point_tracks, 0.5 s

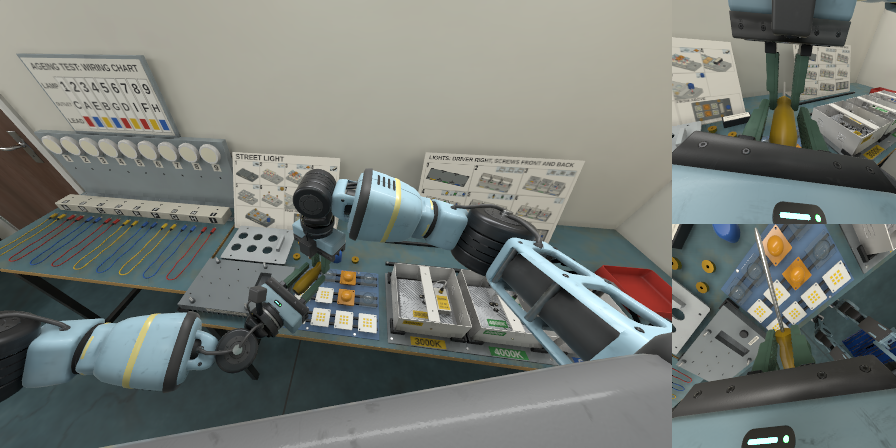R -38 100 549, 0 75 66, 80 40 -45, 20. L -56 120 534, 61 -53 59, 79 52 -34, 40. Base. Head -8 42. Camera 637, 0 -74 -67
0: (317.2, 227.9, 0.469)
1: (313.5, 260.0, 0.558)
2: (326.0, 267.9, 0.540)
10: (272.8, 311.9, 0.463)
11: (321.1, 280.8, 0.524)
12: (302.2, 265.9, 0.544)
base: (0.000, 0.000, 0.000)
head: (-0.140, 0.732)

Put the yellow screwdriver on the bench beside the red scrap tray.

0: (317.2, 227.8, 0.469)
1: (316.5, 261.9, 0.553)
2: (322.9, 265.9, 0.544)
10: (258.1, 325.6, 0.442)
11: (310.3, 291.6, 0.503)
12: (290.9, 275.5, 0.523)
head: (-0.141, 0.730)
